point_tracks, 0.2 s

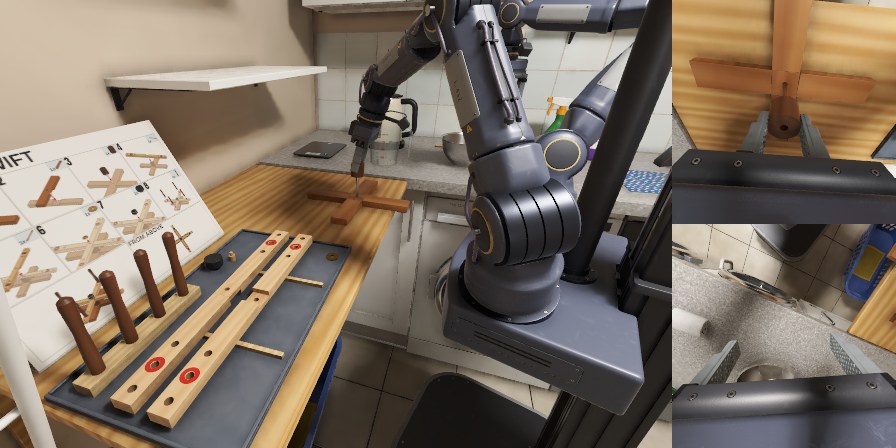R 456 -338 952, 1 88 47, -99 8 -13, 110. L 60 -164 929, -23 82 52, -34 43 -83, 36. Base. Camera 401, -1 -89 -46
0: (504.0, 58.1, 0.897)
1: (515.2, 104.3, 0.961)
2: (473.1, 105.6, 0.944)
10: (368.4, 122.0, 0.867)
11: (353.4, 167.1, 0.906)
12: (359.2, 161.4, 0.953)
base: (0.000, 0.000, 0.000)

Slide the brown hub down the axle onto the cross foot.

0: (504.0, 58.1, 0.896)
1: (515.2, 104.2, 0.961)
2: (473.1, 105.6, 0.944)
10: (368.2, 125.1, 0.871)
11: (355.2, 167.9, 0.925)
12: (357.3, 165.9, 0.942)
